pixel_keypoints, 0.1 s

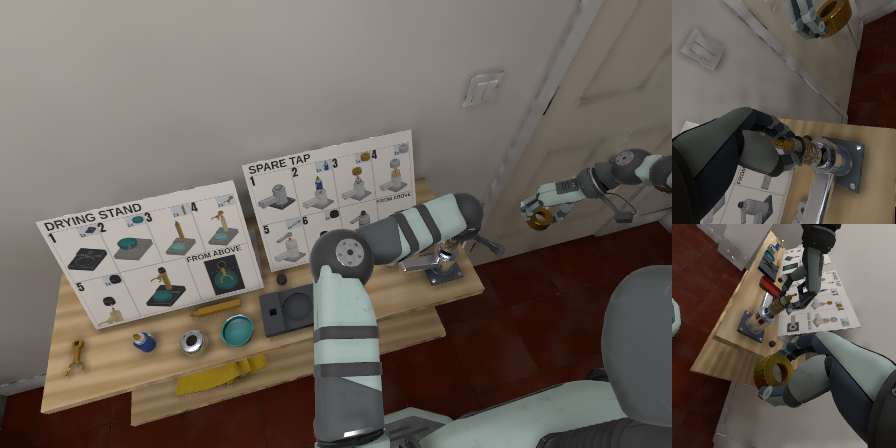R 470 -15 870, 1 55 83, -98 -14 11, 44, tips 13 10 104, 21 65 105, 5 66 105, -8 36 47. L 274 24 875, 2 57 82, -34 78 -53, 17, tips 13 -25 104, 20 -54 106, 5 -54 104, -8 -36 47. Base. Camera 909, -3 -56 -83

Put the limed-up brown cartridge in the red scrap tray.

R727439500713491501690487499t502523496i499490498m500488497r500500500 L630463490615517496617506487t502486496i498510497m500505499r500500500 B500500500
